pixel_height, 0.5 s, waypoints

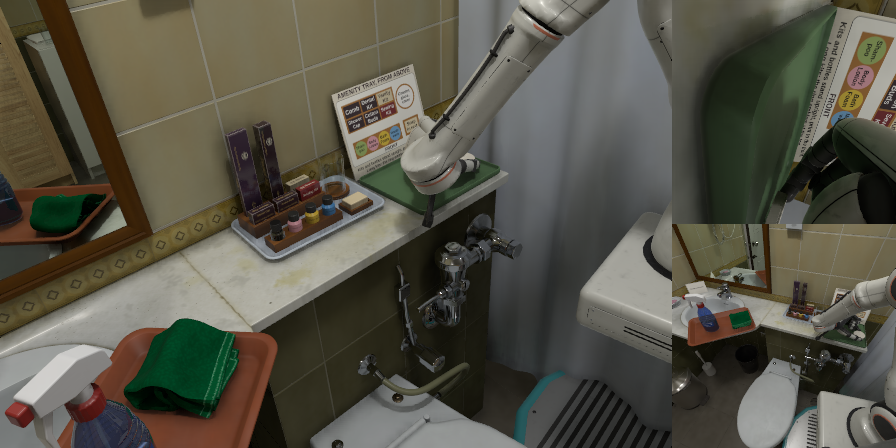R 209 552 1050, 72 40 57, -62 0 78, 36, tips 21 27 177, 21 106 178, 9 62 94, -14 58 83, -30 58 76. Base. Camera 577, -6 55 83, 99 12 0

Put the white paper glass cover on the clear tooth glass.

R427141082500485501485t500508499i500492499m500502496r500502496l500501497 B500500500
